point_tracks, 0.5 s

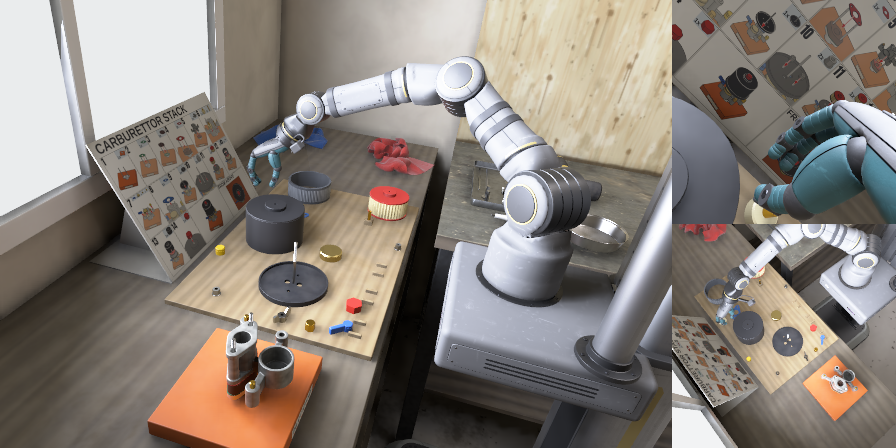R -167 -100 1136, -9 87 49, -96 -20 18, 23, tips 13 22 104, 20 58 106, 5 57 105. Base. Camera 1430, 9 -87 -49
0: (264.5, 131.1, 1.077)
1: (272.4, 182.1, 1.132)
2: (255.1, 178.7, 1.140)
3: (0.013, 0.022, 0.104)
4: (0.020, 0.058, 0.106)
5: (0.005, 0.057, 0.105)
base: (0.000, 0.000, 0.000)

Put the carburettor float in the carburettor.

0: (266.4, 138.9, 1.147)
1: (273.5, 186.7, 1.201)
2: (257.6, 183.2, 1.211)
3: (0.012, 0.021, 0.104)
